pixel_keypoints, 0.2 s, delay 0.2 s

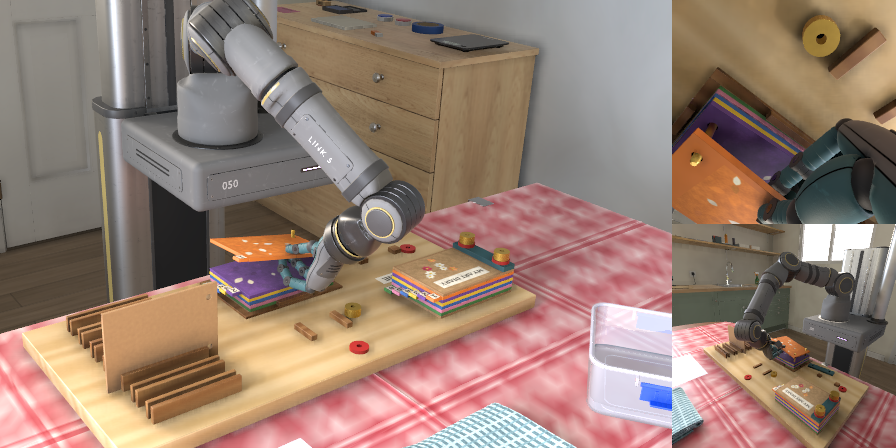R -63 47 1190, -63 -22 74, -21 97 11, 2, tips 11 30 105, 17 43 106, 1 45 105. Base. Camera 600, 4 -92 -39

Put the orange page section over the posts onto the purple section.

R510568496456540500454571498t501495499i500509500m499507499 B500500500
